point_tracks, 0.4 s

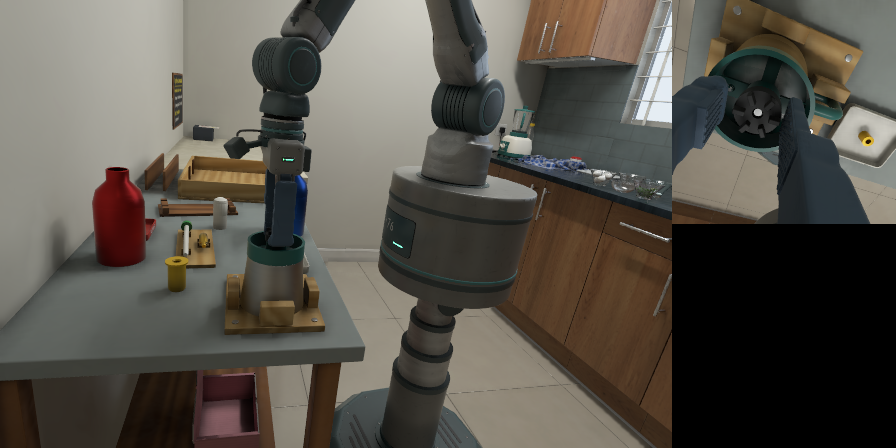R -99 9 649, -11 94 31, -30 -33 89, 45. Base. Camera 1171, 12 -94 -31
0: (279.3, 154.3, 0.612)
1: (277.5, 235.5, 0.620)
2: (270.7, 221.7, 0.678)
base: (0.000, 0.000, 0.000)

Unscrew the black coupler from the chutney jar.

0: (289.9, 156.0, 0.611)
1: (271.3, 234.9, 0.621)
2: (295.7, 225.6, 0.675)
